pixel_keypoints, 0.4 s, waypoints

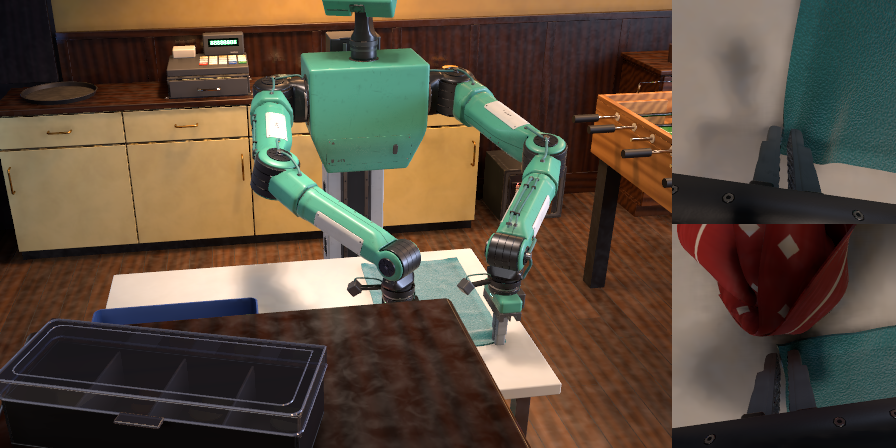R 131 260 1677, 2 90 43, -14 -43 89, 8. L 353 246 1701, 0 91 42, -14 -42 90, 8. Base. Camera 954, -1 -91 -42

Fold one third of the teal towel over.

R560610501561685503558677499 L665596501659664499662672503 B500500500
